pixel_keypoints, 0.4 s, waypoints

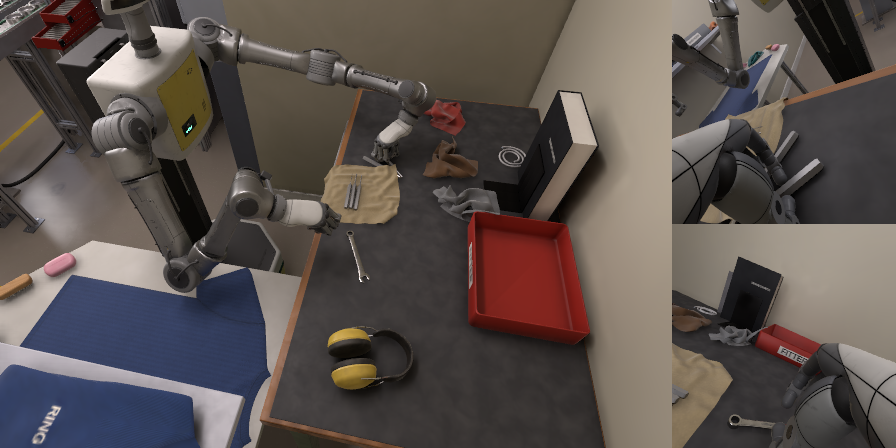R -25 6 1015, 37 42 83, 92 -6 -38, 8, tips 17 34 123, 18 69 124, 7 47 80, -11 44 71. L 171 -218 1314, 6 69 72, 88 -38 29, 5, tips 17 -36 121, 19 -66 122, 7 -47 77, -11 -44 68. Base. Camera 1820, -1 -62 -78

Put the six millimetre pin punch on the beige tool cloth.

R470471500484502502495501499t500500500i500500500m500501500r500500500 L550360502553402503544407501t499504502i499494503m500500503r500500503 B500500500
